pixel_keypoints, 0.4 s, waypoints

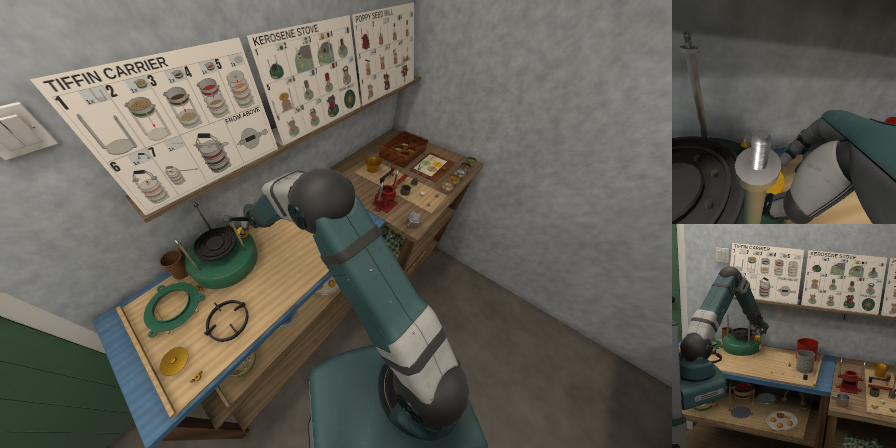R -330 13 857, -50 62 60, -14 -75 65, 24, tips 15 20 124, 15 74 126, 7 44 74. Base. Camera 773, 0 -66 -75

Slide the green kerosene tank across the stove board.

R429486447414523453416511446t501508498i501490498m500500499 B500500500
